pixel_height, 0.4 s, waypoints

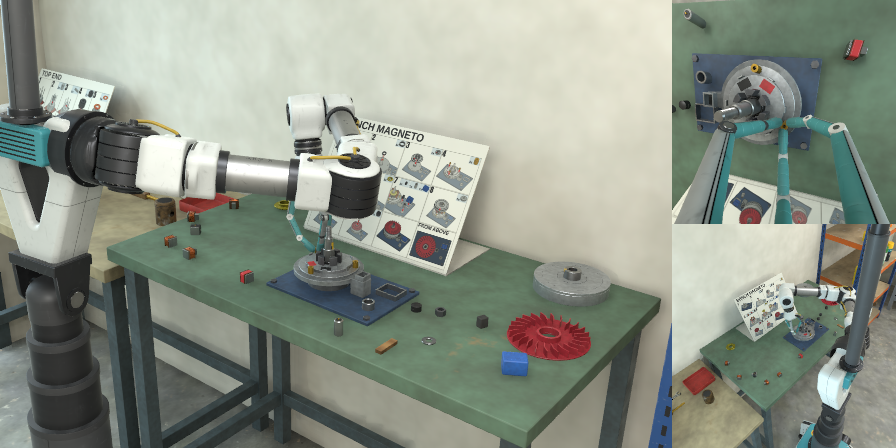R -34 724 1631, 10 97 -20, -41 22 88, 7, tips 0 -10 200, 8 6 200, -9 4 200. Base. Camera 791, 0 38 92, 100 -1 0

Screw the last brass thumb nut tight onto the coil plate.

R317245067500500500493t500507498i490493496m513497496 B500500500
